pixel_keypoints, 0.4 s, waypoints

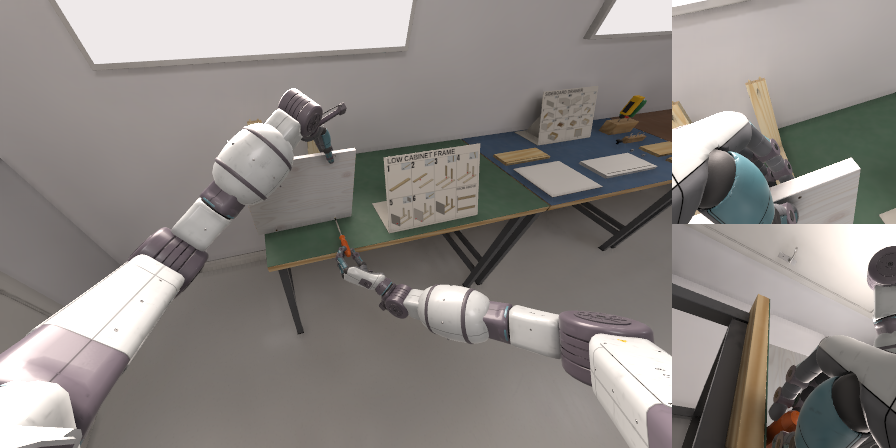R 44 108 902, -26 -68 69, -91 -8 -41, 11, tips 18 42 152, 34 70 153, 8 76 154. L -24 -229 820, 33 58 74, 27 70 -66, 12, tips 22 -46 152, 34 -78 154, 9 -78 154. Base. Head 2 46. Camera 1536, 0 -70 -72

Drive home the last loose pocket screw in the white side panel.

R520579505512541504509538505t509527490i497491497m500484494 L479355506493403509492399499t502479491i498516495m499512495 B500500500
